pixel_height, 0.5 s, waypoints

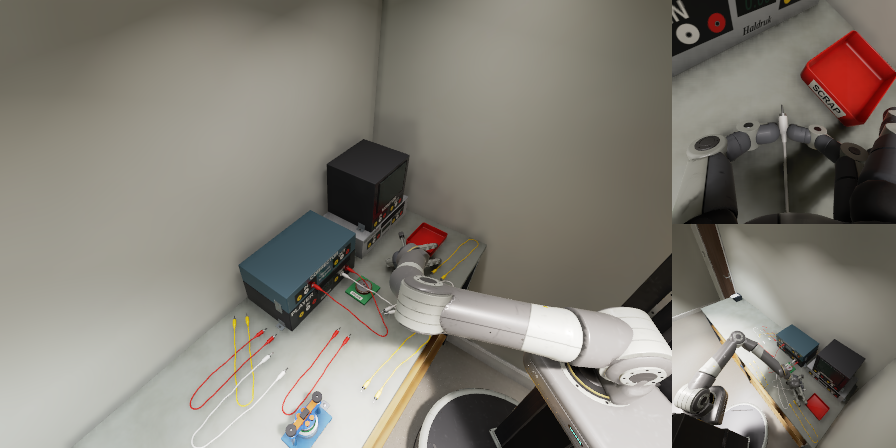R 271 1006 912, 11 74 67, 97 -21 7, 7, tips 0 -17 158, 30 125 157, 0 13 160, -30 125 157. Base. Camera 1017, 0 67 75, 100 1 0

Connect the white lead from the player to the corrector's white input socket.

R404259009500500499493t500516491i500493506m500474483r500493506
